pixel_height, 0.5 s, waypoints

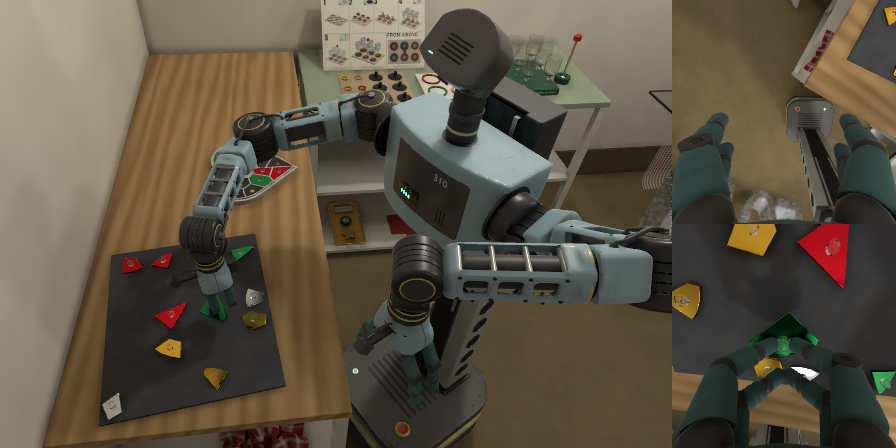R -219 921 686, 5 100 2, -40 0 92, 9, tips 19 -13 130, 19 12 130, -19 6 127, -19 -5 127. L 123 710 424, 0 100 0, -59 0 81, 112, tips 19 66 131, 19 -66 131, -19 -66 131, -19 66 131. Base. Camera 995, 3 70 72, 100 -4 0

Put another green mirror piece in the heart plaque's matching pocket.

R239233090500530498491t500510496i500484493m500491495r500510494 L395358285500500500500 B500500500
